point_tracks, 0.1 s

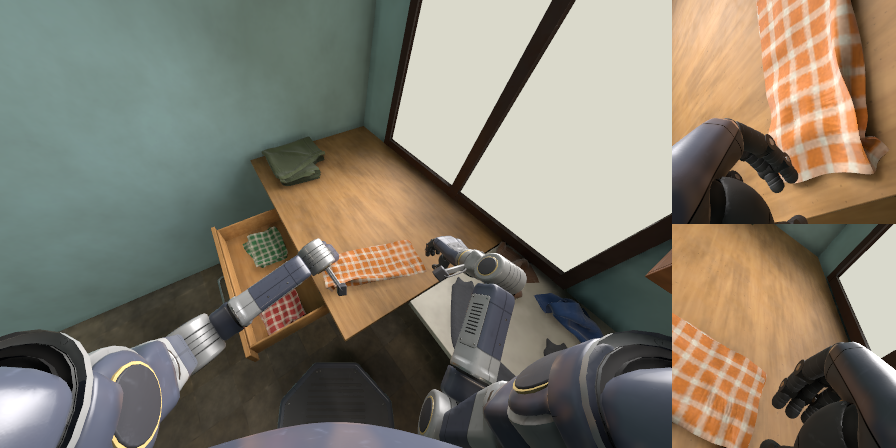R 300 110 695, -2 50 87, -16 -86 49, 27, tips 15 26 124, 21 68 125, 4 67 125, -12 68 122, -27 69 110. L -58 146 755, -46 49 75, -65 39 -65, 26, tips 15 -26 124, 23 -68 125, 6 -68 125, -10 -40 66, -22 -39 60. Base. Head 0 52. Camera 1508, 0 -62 -79
0: (449.5, 242.1, 0.591)
1: (434.4, 265.7, 0.684)
2: (428.8, 251.6, 0.707)
3: (0.015, 0.026, 0.124)
4: (0.021, 0.068, 0.125)
5: (0.004, 0.067, 0.125)
6: (-0.012, 0.068, 0.122)
7: (-0.027, 0.069, 0.110)
10: (334.0, 252.6, 0.666)
11: (312.9, 270.0, 0.740)
12: (322.6, 263.0, 0.770)
13: (0.015, -0.026, 0.124)
14: (0.023, -0.068, 0.125)
15: (0.006, -0.068, 0.125)
16: (-0.010, -0.040, 0.066)
17: (-0.022, -0.039, 0.060)
base: (0.000, 0.000, 0.000)
head: (0.001, 0.906)

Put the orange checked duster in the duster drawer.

0: (449.5, 242.2, 0.592)
1: (434.4, 265.8, 0.684)
2: (428.8, 251.6, 0.707)
10: (338.2, 248.8, 0.674)
11: (314.7, 264.9, 0.746)
12: (325.8, 261.3, 0.775)
14: (0.023, -0.068, 0.126)
17: (-0.021, -0.039, 0.059)
